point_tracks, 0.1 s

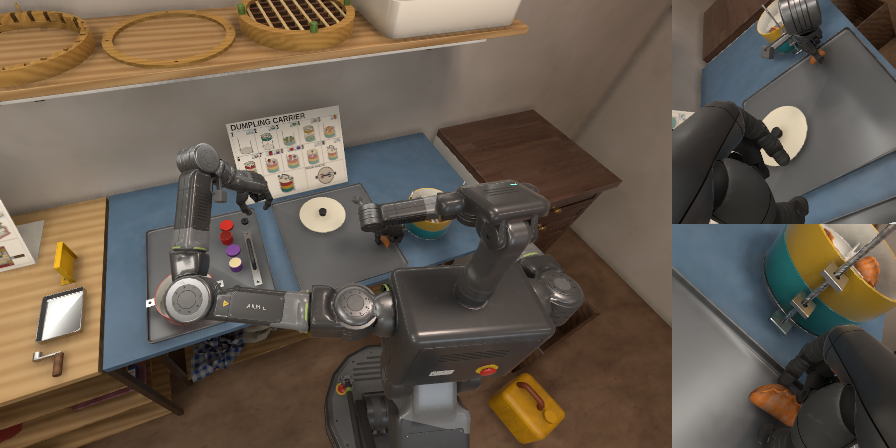R 175 56 1206, -5 63 78, 87 -36 35, 23, tips 15 20 125, 15 73 126, 6 43 74, -10 40 66, -21 39 60. L -217 -42 935, -5 62 78, -90 31 -30, 18, tips 15 -23 124, 15 -70 125, 6 -44 74, -10 -40 66, -22 -40 59. Base. Camera 985, 5 -62 -78
0: (390.3, 217.0, 1.113)
1: (379.3, 240.9, 1.198)
2: (389.2, 236.4, 1.213)
3: (0.015, 0.020, 0.125)
4: (0.015, 0.073, 0.126)
5: (0.006, 0.043, 0.074)
6: (-0.010, 0.040, 0.066)
7: (-0.021, 0.039, 0.060)
10: (249.8, 176.0, 0.841)
11: (249.5, 209.9, 0.929)
12: (263.0, 205.8, 0.941)
13: (0.015, -0.023, 0.124)
14: (0.015, -0.070, 0.125)
15: (0.006, -0.044, 0.074)
16: (-0.010, -0.040, 0.066)
17: (-0.022, -0.040, 0.059)
base: (0.000, 0.000, 0.000)

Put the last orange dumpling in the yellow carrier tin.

0: (390.9, 217.1, 1.113)
1: (379.9, 241.0, 1.199)
2: (389.7, 236.5, 1.214)
3: (0.015, 0.021, 0.124)
5: (0.006, 0.044, 0.073)
6: (-0.010, 0.040, 0.065)
10: (249.8, 176.0, 0.841)
11: (249.5, 209.8, 0.929)
12: (263.0, 205.7, 0.941)
13: (0.015, -0.023, 0.125)
15: (0.006, -0.043, 0.074)
17: (-0.021, -0.040, 0.059)
